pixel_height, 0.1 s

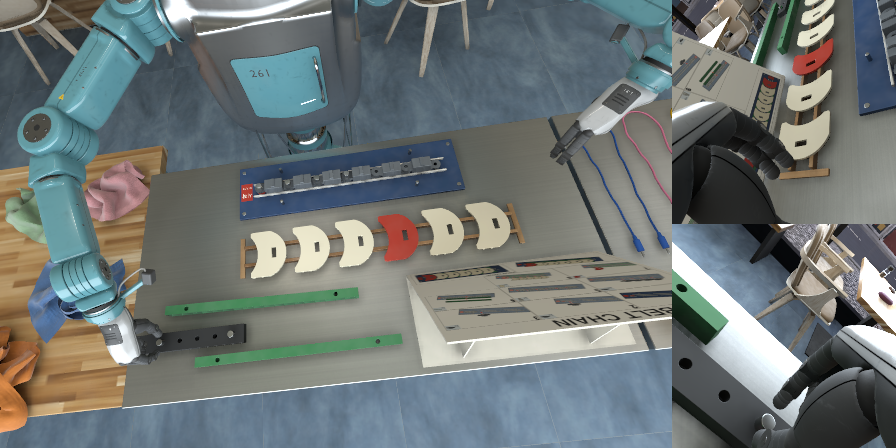R -458 695 16, 0 100 0, 11 0 -99, 12, tips 16 28 125, 15 67 126, 6 44 74. L 414 582 386, 0 100 0, 75 0 67, 56, tips 15 -11 124, 21 -82 126, 4 -83 125. Base. Camera 736, -9 93 37, 100 10 0

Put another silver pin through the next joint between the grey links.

R156342034500500500493t499504500i500494500m500500500 L569143154500500500501t500500500i500500500m500500500
